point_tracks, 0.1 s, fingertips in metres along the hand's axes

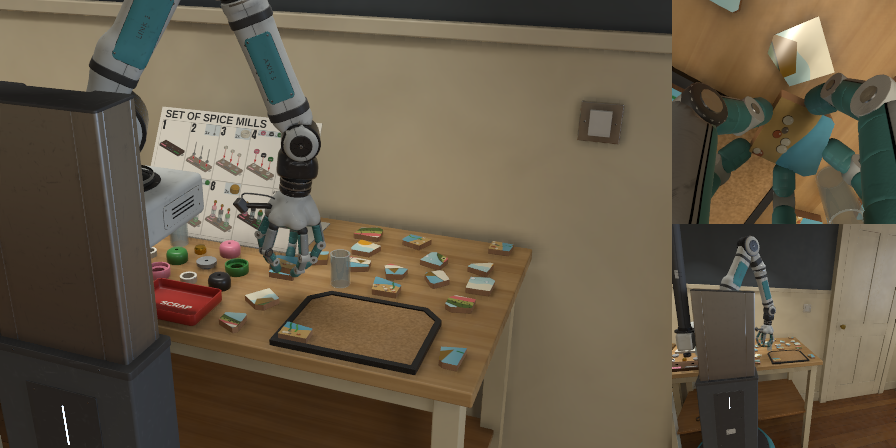R -94 73 1560, -12 90 42, 68 -24 70, 48, tips 0 -26 146, 34 -11 146, 22 30 146, -19 27 146, -32 -10 146. Base. Camera 781, -1 -92 -40
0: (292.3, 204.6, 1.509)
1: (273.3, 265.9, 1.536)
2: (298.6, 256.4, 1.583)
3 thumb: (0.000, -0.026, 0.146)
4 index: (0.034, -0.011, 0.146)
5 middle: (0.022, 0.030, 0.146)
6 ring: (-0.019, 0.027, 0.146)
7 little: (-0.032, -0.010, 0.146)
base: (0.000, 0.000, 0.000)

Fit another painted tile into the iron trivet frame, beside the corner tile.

0: (308.6, 222.4, 1.466)
1: (291.0, 284.1, 1.497)
2: (311.1, 276.4, 1.534)
3 thumb: (0.000, -0.020, 0.143)
4 index: (0.022, -0.004, 0.141)
5 middle: (0.014, 0.019, 0.142)
6 ring: (-0.011, 0.018, 0.142)
7 little: (-0.023, -0.006, 0.143)
